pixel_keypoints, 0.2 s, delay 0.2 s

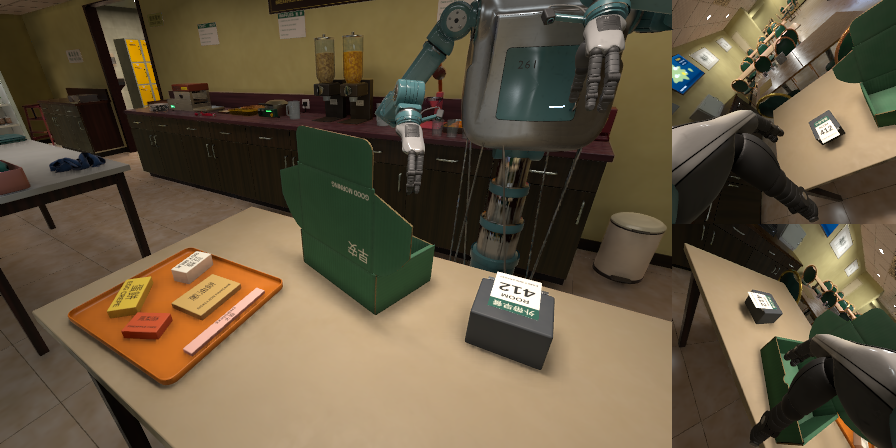R 191 -110 824, 0 89 45, -10 45 -89, 96, tips 15 -12 123, 21 106 124, 4 106 125. L 457 -229 599, 3 89 45, 31 -44 84, 96, tips 15 12 123, 21 -106 124, 4 -106 125. Base. Camera 458, -3 -89 -45

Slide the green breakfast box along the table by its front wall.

R573402436560463442574492433
